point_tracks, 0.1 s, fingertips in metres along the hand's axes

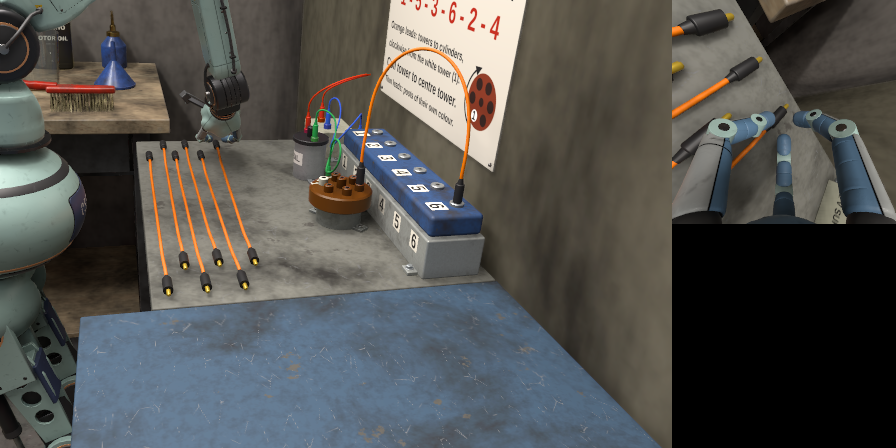R -290 -220 1618, -25 24 94, 78 -52 35, 25, tips 0 -20 146, 18 10 146, -17 10 146. Base. Camera 552, 8 -90 -42
0: (220.6, 113.2, 1.505)
1: (208.4, 137.2, 1.610)
2: (223.7, 128.5, 1.625)
3 thumb: (0.000, -0.020, 0.146)
4 index: (0.018, 0.010, 0.146)
5 middle: (-0.017, 0.010, 0.146)
base: (0.000, 0.000, 0.000)

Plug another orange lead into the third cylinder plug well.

0: (220.5, 116.5, 1.509)
1: (208.4, 139.9, 1.614)
2: (223.8, 131.0, 1.629)
3 thumb: (0.000, -0.020, 0.147)
4 index: (0.018, 0.011, 0.147)
5 middle: (-0.018, 0.010, 0.147)
